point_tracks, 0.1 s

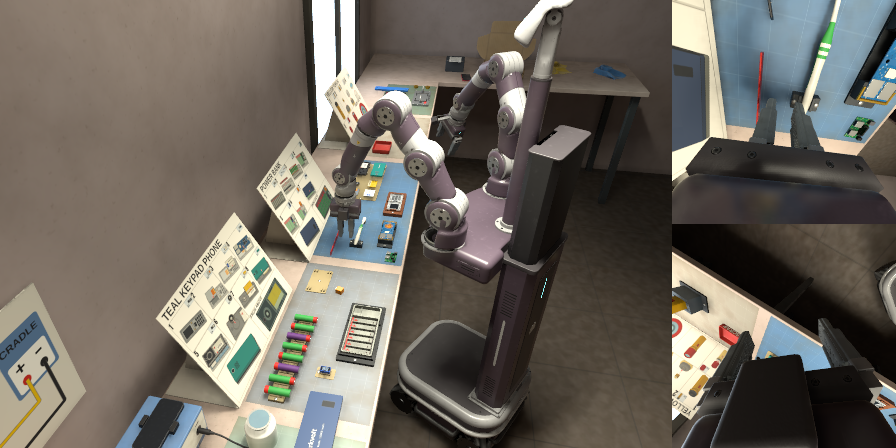R 447 -330 1982, -11 54 83, 34 81 -48, 94. L 35 29 1636, 3 83 56, 97 10 -21, 24. Base. Camera 1795, -2 -83 -56
0: (454.1, 120.7, 1.882)
1: (438.6, 131.9, 2.010)
2: (451.2, 152.2, 1.955)
10: (344.5, 201.1, 1.569)
11: (351.6, 232.3, 1.631)
12: (338.9, 230.9, 1.640)
base: (0.000, 0.000, 0.000)

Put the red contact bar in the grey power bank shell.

0: (454.0, 120.8, 1.883)
1: (438.5, 131.9, 2.010)
2: (451.1, 152.3, 1.955)
10: (334.0, 205.2, 1.582)
11: (341.5, 235.8, 1.645)
12: (328.9, 234.5, 1.654)
